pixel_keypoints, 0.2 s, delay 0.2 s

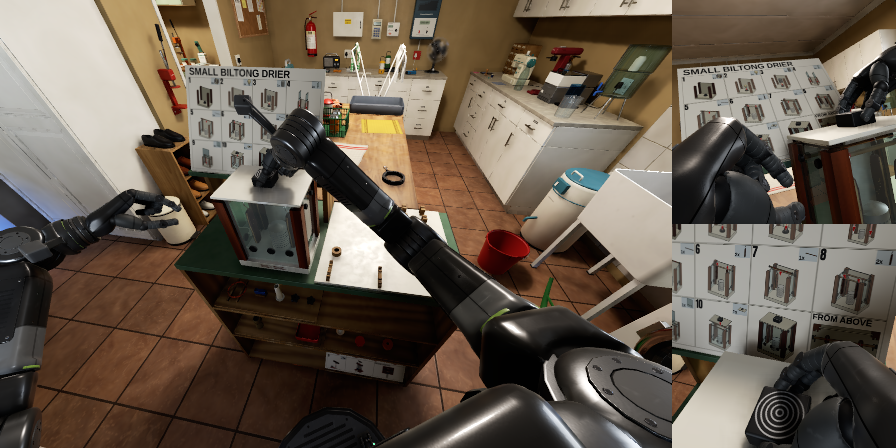R -176 -120 558, -62 50 60, 17 -66 73, 44, tips 14 18 124, 23 77 125, 6 77 125, -10 42 56, -22 42 51. L -382 -22 525, 73 16 66, -17 98 -4, 7, tips 15 -31 125, 16 -61 125, 7 -44 74, -10 -41 66, -22 -40 59. Base. Head -20 42. Camera 575, 0 -74 -67

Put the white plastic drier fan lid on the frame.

R454381511426439520434425500t503535489i498481496m499482495r500500501l500500500 L264468499336495499338474500t500500500i500500500m500500499r500500500l500500500 B500500500 E501500
